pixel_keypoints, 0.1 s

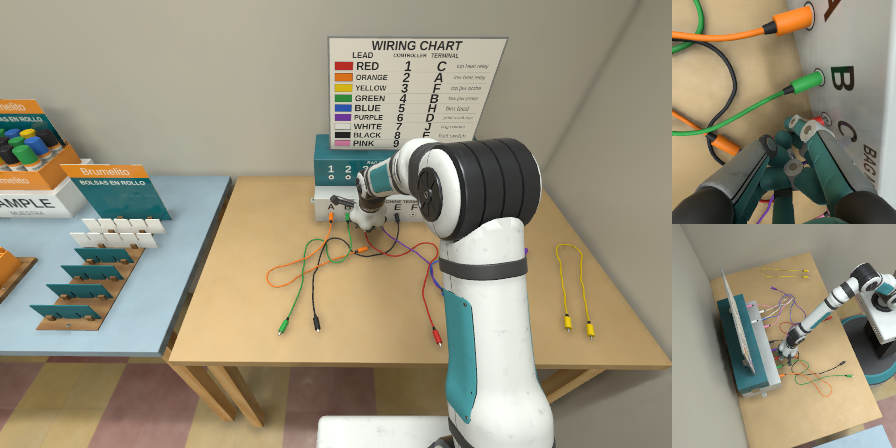R 89 12 957, 0 43 90, 95 -28 13, 17, tips 0 24 106, 14 -5 150, 8 12 150, 5 -9 126, 23 9 80. Base. Head 0 45. Camera 1557, 0 -71 -71

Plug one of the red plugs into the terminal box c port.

R532476498521506498534500499t500504494i495506497m499493498r506493488l497498513
